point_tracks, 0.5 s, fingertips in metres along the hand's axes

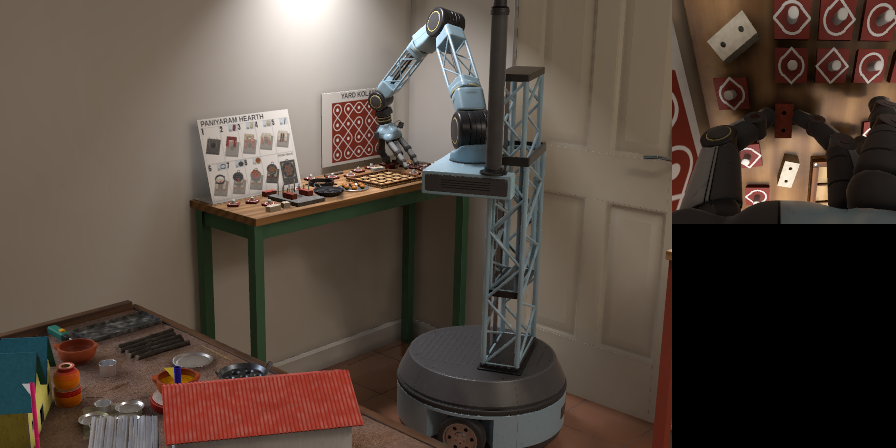R 237 -259 3927, 19 92 34, 65 15 -75, 21, tips 0 -23 176, 30 113 166, 0 21 178, -30 115 165. Base. Camera 770, 0 -97 -25
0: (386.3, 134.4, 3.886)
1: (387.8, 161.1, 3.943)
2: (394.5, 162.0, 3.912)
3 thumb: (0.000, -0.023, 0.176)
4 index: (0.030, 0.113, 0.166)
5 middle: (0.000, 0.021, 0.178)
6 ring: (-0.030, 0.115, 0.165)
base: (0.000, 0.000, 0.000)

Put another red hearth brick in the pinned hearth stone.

0: (385.2, 128.5, 3.875)
1: (388.3, 155.5, 3.926)
2: (392.4, 156.1, 3.906)
3 thumb: (0.000, -0.019, 0.175)
4 index: (0.030, 0.106, 0.171)
5 middle: (0.000, 0.014, 0.176)
6 ring: (-0.030, 0.111, 0.167)
